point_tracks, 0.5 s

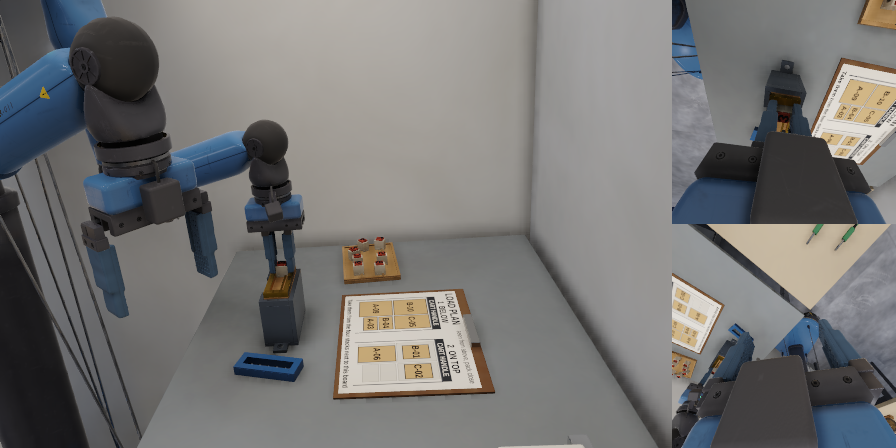R -179 60 612, 9 93 36, -70 32 -64, 94. L -97 72 1062, 9 93 36, 99 -6 -9, 21. Base. Camera 557, -9 -93 -36
0: (138.3, 170.0, 0.569)
1: (208.4, 261.4, 0.649)
2: (110.5, 303.4, 0.576)
10: (272.5, 200.1, 1.019)
11: (292.4, 262.2, 1.060)
12: (270.0, 263.5, 1.064)
base: (0.000, 0.000, 0.000)

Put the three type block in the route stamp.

0: (138.0, 169.8, 0.568)
1: (208.2, 261.3, 0.649)
2: (110.3, 303.3, 0.576)
10: (272.6, 200.2, 1.019)
11: (295.9, 262.1, 1.060)
12: (266.4, 263.8, 1.065)
